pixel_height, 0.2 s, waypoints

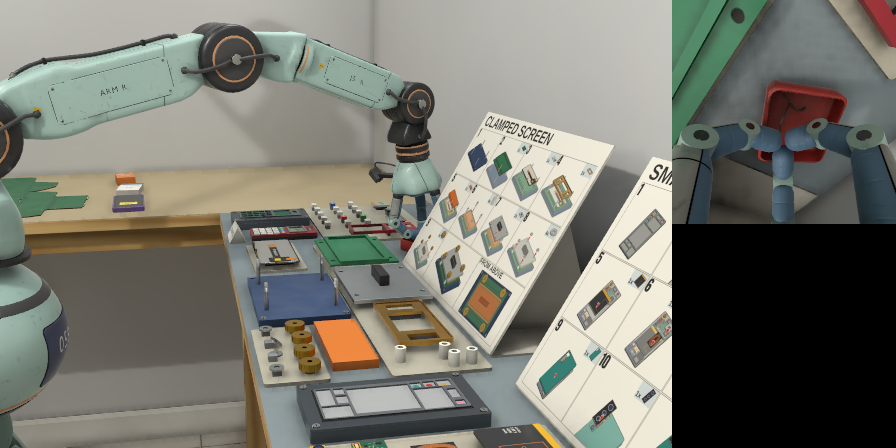R 156 379 1460, 13 99 7, 93 -15 35, 5, tips 0 -11 132, 9 5 133, -9 5 133. Base. Camera 410, 0 24 97, 100 1 0

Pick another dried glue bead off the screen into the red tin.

R421236030500500500510t500496501i505503500m496503500 B500500500
